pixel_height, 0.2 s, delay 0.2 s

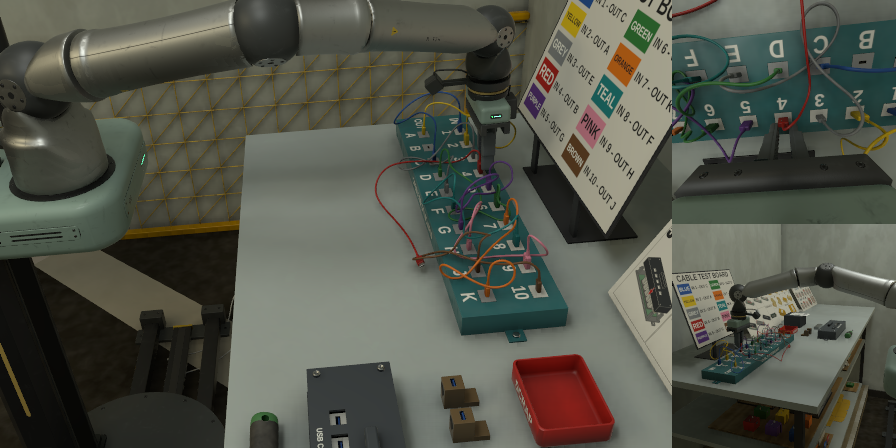R 223 598 1077, 4 100 1, -7 0 100, 14. Camera 656, -3 55 83, 100 5 0

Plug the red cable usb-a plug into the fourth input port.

R484167042500500500490
